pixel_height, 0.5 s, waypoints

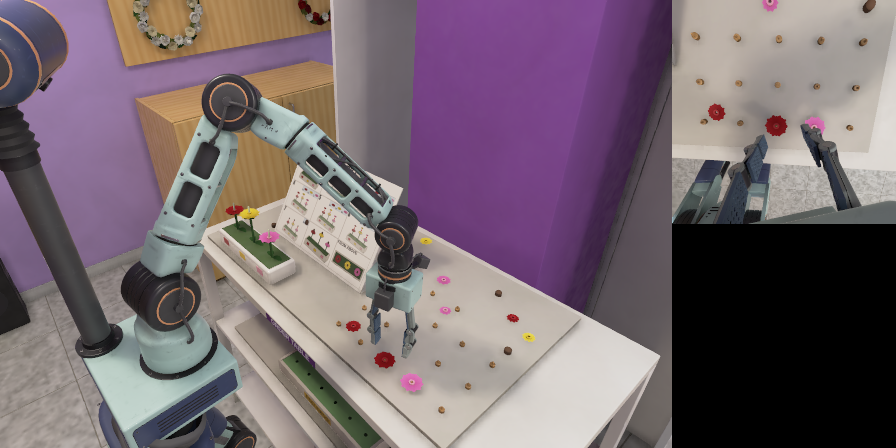R 85 720 681, -1 100 1, 84 2 -55, 60. Base. Camera 819, -2 53 85, 100 4 0

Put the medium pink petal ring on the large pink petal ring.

R411367067500500498500 B500500500
